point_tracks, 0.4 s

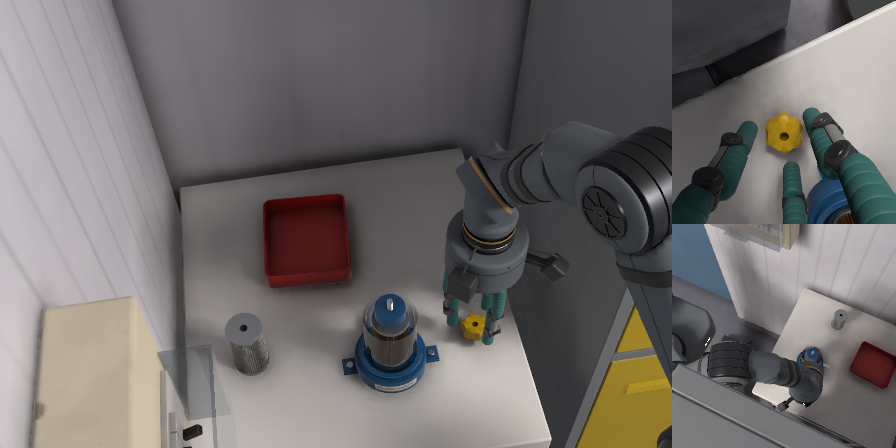R 196 132 1207, 5 60 79, 44 70 -56, 49. Camera 1089, -5 -61 -79
0: (481.7, 269.0, 1.112)
1: (462.1, 298.7, 1.227)
2: (487.9, 336.1, 1.188)

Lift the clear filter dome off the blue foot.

0: (476.8, 233.4, 1.043)
1: (450.5, 260.0, 1.167)
2: (490.8, 316.9, 1.110)
